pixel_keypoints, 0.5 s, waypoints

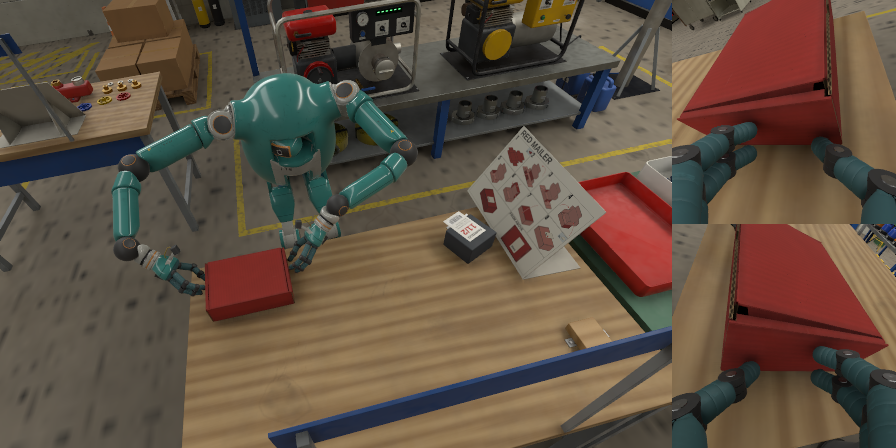R -422 185 1161, 83 47 30, 8 42 -90, 45, tips 0 -30 144, 12 33 146, -12 32 147. L -138 125 1201, -61 78 12, -31 -38 87, 48, tips 0 33 146, 12 -32 146, -12 -32 147. Base. Camera 1812, -8 -67 -73

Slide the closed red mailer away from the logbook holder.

R329569514368584513362603505t500497501i500498500m500500500 L474518507450553507455569499t500501501i500500500m500500500 B500500500
